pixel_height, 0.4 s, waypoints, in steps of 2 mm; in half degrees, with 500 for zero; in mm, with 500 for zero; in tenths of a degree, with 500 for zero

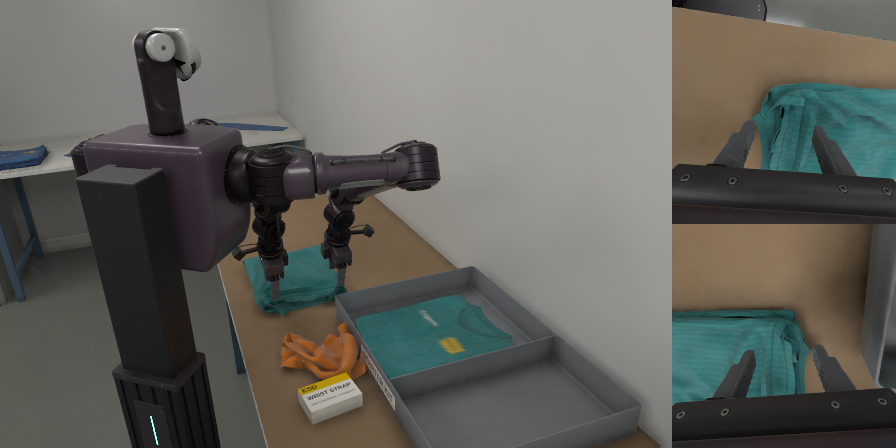R -36 756 1366, -8 97 24, 30 26 -92, 64. L -216 755 1311, -8 97 25, -30 -26 92, 64. Base. Camera 1645, -2 40 92, 100 5 0

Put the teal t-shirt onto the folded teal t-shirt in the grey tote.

R334274438494500497513 L270287438493500498516
